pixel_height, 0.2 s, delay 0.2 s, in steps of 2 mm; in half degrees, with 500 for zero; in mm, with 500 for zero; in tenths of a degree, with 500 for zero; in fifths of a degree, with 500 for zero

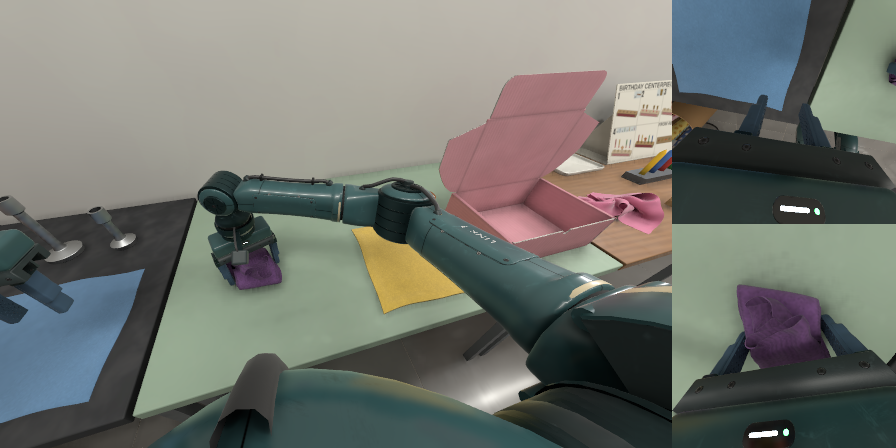R -191 425 320, 0 100 1, -82 1 -57, 97. L -423 300 156, 0 100 -1, 96 0 27, 45. Base. Head -16 42. Camera 1240, 0 67 74, 100 0 0

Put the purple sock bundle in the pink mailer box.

R253267408500500500472
